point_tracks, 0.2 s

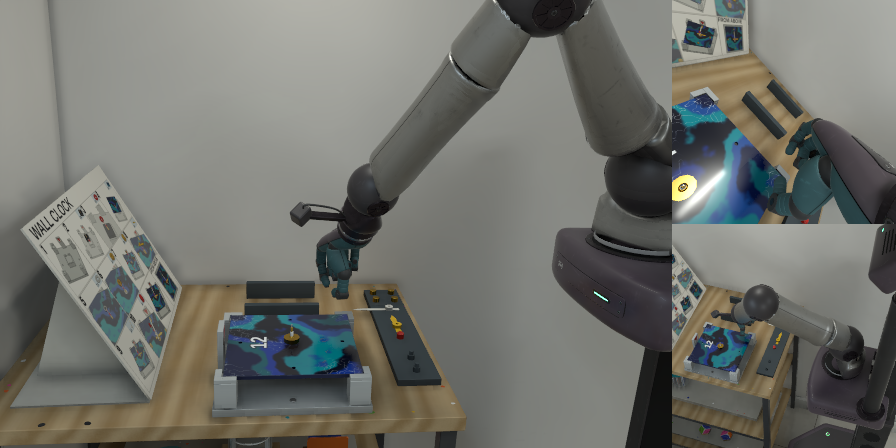R -7 118 1042, -4 96 28, -35 -28 89, 19, tips 17 23 107, 17 70 108, 6 43 74, -10 40 66, -21 39 59. Base. Camera 1352, 4 -96 -28
0: (333.1, 224.8, 1.008)
1: (334.6, 296.9, 1.025)
2: (326.7, 288.3, 1.059)
3: (0.017, 0.023, 0.107)
4: (0.017, 0.070, 0.108)
5: (0.006, 0.043, 0.074)
6: (-0.010, 0.040, 0.066)
7: (-0.021, 0.039, 0.059)
base: (0.000, 0.000, 0.000)

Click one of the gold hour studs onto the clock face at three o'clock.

0: (361.6, 214.3, 1.077)
1: (365.8, 281.5, 1.097)
2: (351.4, 274.9, 1.125)
4: (0.017, 0.071, 0.107)
7: (-0.021, 0.038, 0.059)
